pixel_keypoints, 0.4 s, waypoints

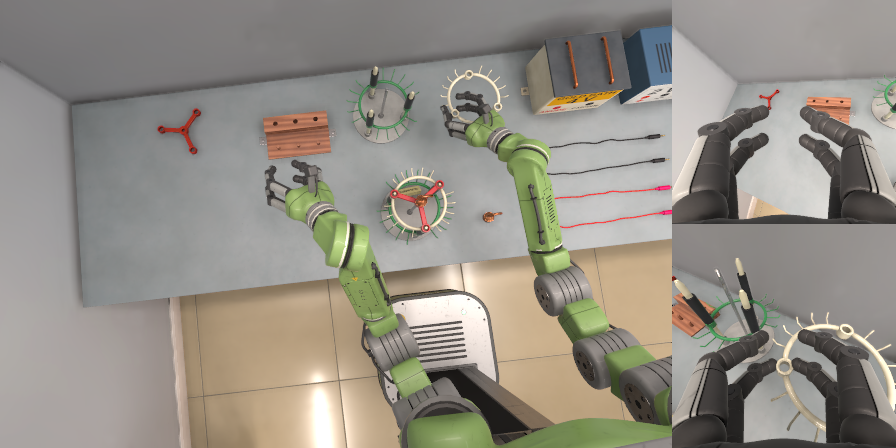R 299 -293 1197, -50 -61 62, 78 -62 2, 31, tips 18 -24 147, 18 23 147, -18 16 145, -18 -15 145. L -104 -100 975, -49 -55 68, 87 -28 40, 34, tips 18 25 147, 18 -25 147, -18 -26 146, -18 27 146. Base. Camera 1345, -2 -11 -99

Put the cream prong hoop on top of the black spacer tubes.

R628348442583328446601302445t500500500i500500500m500482492r500517493 L475471500460423499438431501i500500500m500500500r500500500 B500500500
